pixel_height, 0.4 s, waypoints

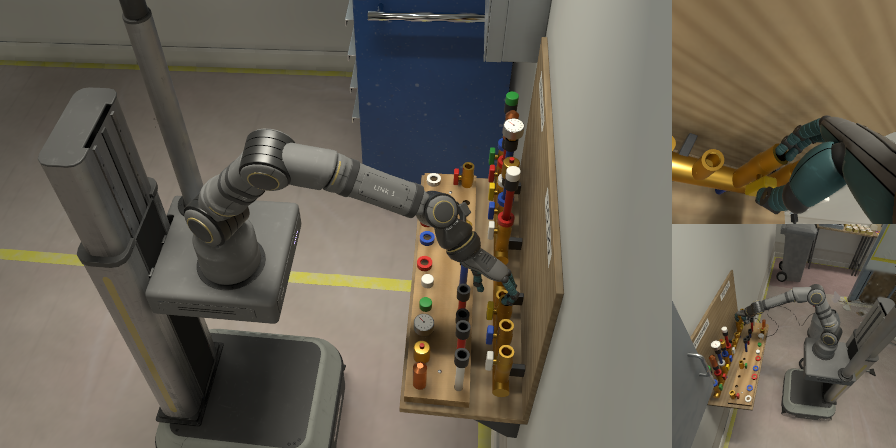R 217 1179 823, 8 99 -6, 81 -10 -58, 41, tips 13 13 105, 19 65 105, 6 67 102. Base. Camera 1348, -5 76 65, 100 7 0

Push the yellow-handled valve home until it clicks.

R491294158502500503500t500499500i502501500m500498505 B500500500
